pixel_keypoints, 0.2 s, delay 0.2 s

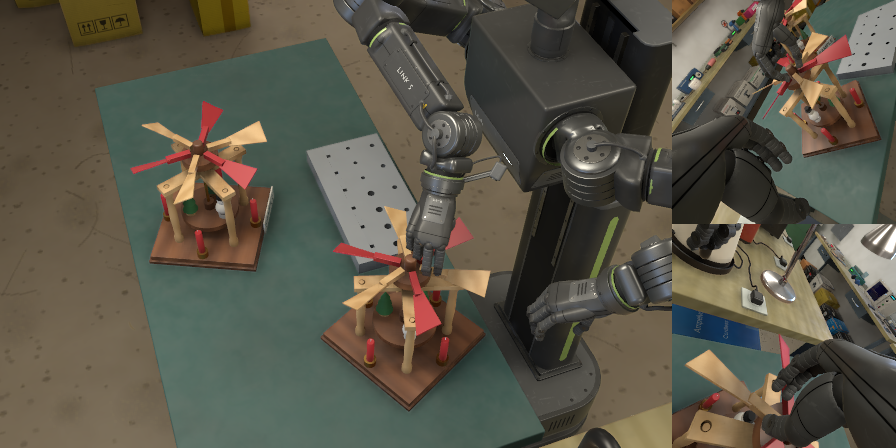R 155 57 1261, 2 66 75, -31 72 -62, 22, tips 12 22 104, 20 56 106, 5 57 105, -8 33 55, -18 33 50. L 320 143 1156, 1 65 76, 96 20 -19, 36, tips 12 -15 104, 18 -63 105, 3 -64 105, -10 -64 102, -23 -66 92. Base. Camera 1233, -1 -66 -75

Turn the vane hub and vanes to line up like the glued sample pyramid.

R603490514598556509595575516t500507500i500490500m500492500r499500500l501500500 L740571500743655500700640500t500500500i500500500m500500500r500499500 B500500500
